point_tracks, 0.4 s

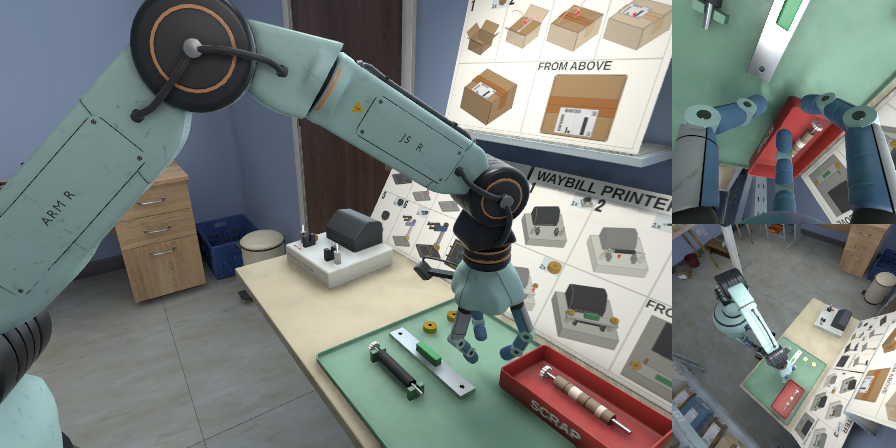R 222 180 596, 16 89 43, 87 -33 36, 38, tips 0 -27 146, 23 13 147, -23 13 147. Base. Camera 488, -5 -93 -37
0: (485.3, 277.2, 0.544)
1: (470.7, 353.4, 0.585)
2: (499.5, 336.0, 0.606)
3: (0.000, -0.027, 0.146)
4: (0.023, 0.013, 0.147)
5: (-0.023, 0.013, 0.147)
base: (0.000, 0.000, 0.000)

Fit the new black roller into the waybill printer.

0: (409.2, 279.6, 0.573)
1: (403.8, 351.2, 0.616)
2: (432.8, 333.0, 0.637)
5: (-0.022, 0.013, 0.146)
